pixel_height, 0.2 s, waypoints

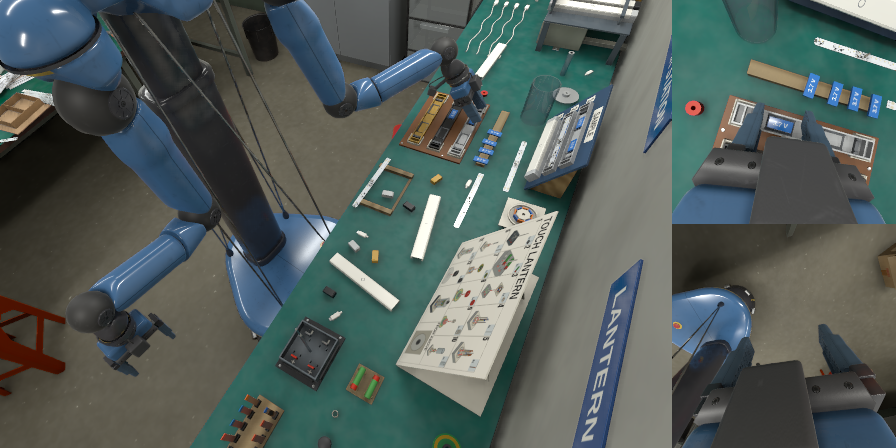R -524 840 240, -2 100 -5, -61 -5 -79, 94. L 338 860 943, 52 82 -22, -39 0 -92, 55. Base. Camera 908, -10 83 55, 99 12 0

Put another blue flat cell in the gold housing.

R150350068 L482111053501467506500 B500500500
